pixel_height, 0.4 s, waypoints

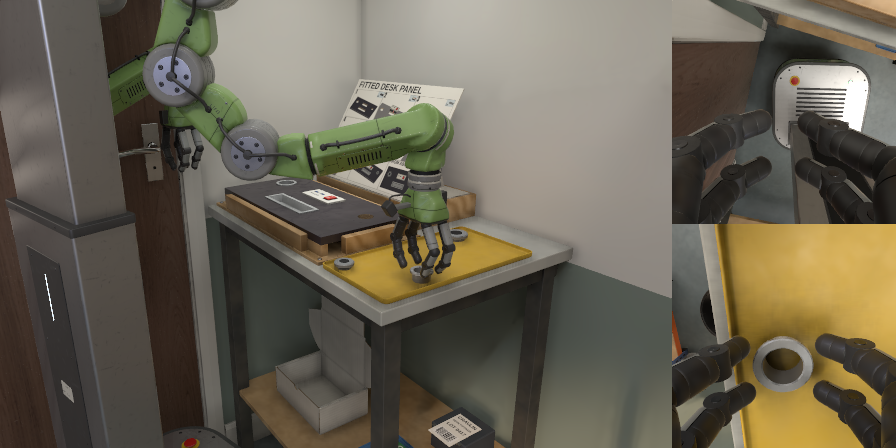R 155 410 987, 0 100 0, -55 0 83, 43, tips 18 -30 146, 18 29 146, -18 29 146, -18 -29 146. L -376 293 1357, 0 100 0, 74 0 -67, 16, tips 18 16 146, 18 -16 147, -18 -16 147, -18 16 147. Base. Camera 448, 0 32 95, 100 1 0

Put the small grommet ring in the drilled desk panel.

R420267029500500500487t500506500i500492500m500492500r500508500 L183163155500500500501i500500500m500500500r500500500 B500500500
